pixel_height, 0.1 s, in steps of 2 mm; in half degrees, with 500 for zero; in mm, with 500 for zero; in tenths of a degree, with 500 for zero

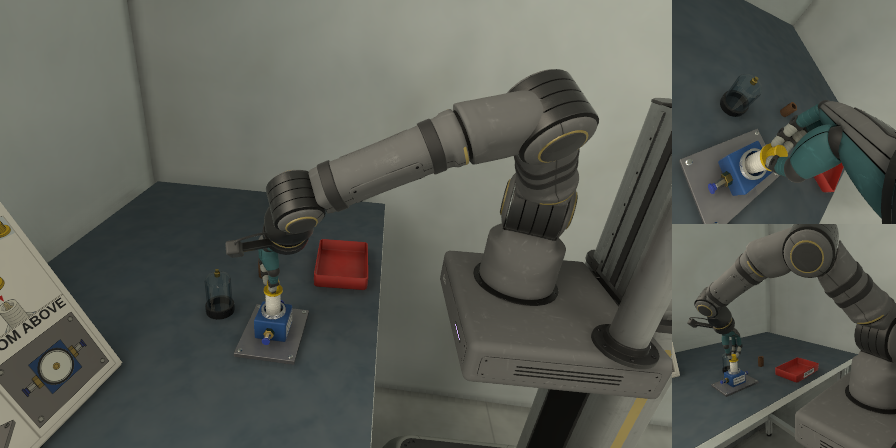R -84 412 582, -1 100 -1, -30 1 95, 11, tips 12 27 104, 18 49 104, 4 51 105. Base. Camera 1371, 2 46 89, 100 -5 0

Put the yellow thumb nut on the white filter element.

R271281480501573499489t503520493i499490496m500493497
